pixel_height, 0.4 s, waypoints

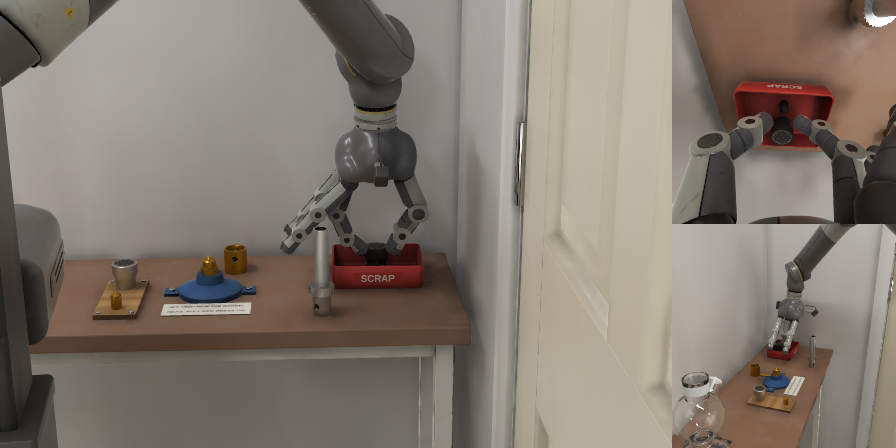R 50 508 1502, 1 99 13, -100 1 0, 25, tips 0 -26 176, 30 123 158, 0 22 178, -30 120 161. Camera 570, 0 31 95, 100 1 0

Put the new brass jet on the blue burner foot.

R336226089508487488499t500501499i500501499m500501500r500504497
